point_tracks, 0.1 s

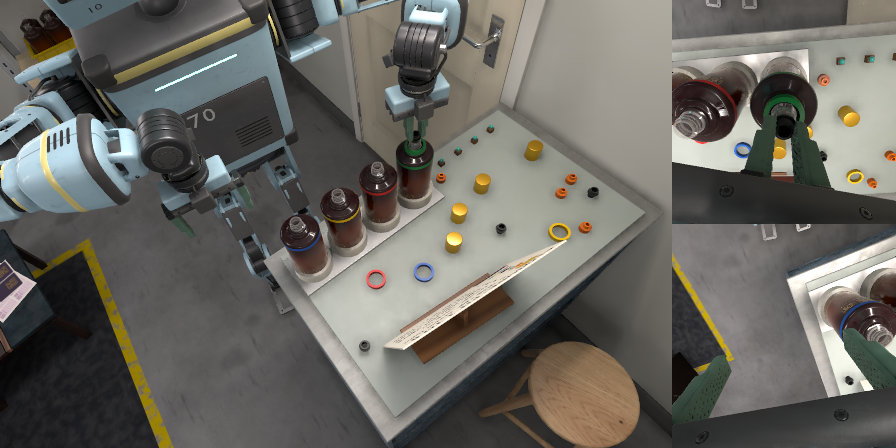R -219 -15 776, 14 50 85, 88 -46 13, 110. L 167 -193 870, 14 51 85, 94 -33 4, 17. Base. Camera 910, -14 -51 -85
0: (189.8, 176.6, 0.674)
1: (185.7, 231.0, 0.768)
2: (249.3, 199.4, 0.785)
10: (416.1, 86.0, 0.768)
11: (422.6, 128.4, 0.871)
12: (406.3, 133.9, 0.870)
base: (0.000, 0.000, 0.000)

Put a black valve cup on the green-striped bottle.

0: (189.8, 176.6, 0.674)
1: (185.8, 231.0, 0.768)
2: (249.4, 199.4, 0.785)
10: (415.9, 89.8, 0.776)
11: (418.8, 132.6, 0.878)
12: (409.9, 135.6, 0.878)
